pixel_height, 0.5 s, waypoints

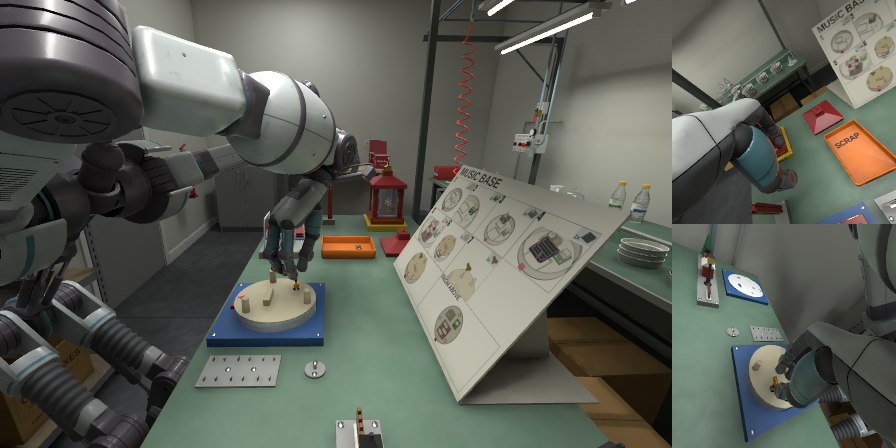R -76 263 538, -5 100 -5, -64 -7 -77, 15, tips 21 41 153, 34 76 155, 9 75 155. L 16 148 951, 1 100 0, -100 1 -3, 31, tips 21 -22 153, 22 -93 155, 9 -54 93. Camera 346, 0 31 95, 100 -1 0

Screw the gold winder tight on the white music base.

R295265083499368499499t500500500i500499500m500500500 L340174198500500500499t500500500i500500500m500500499
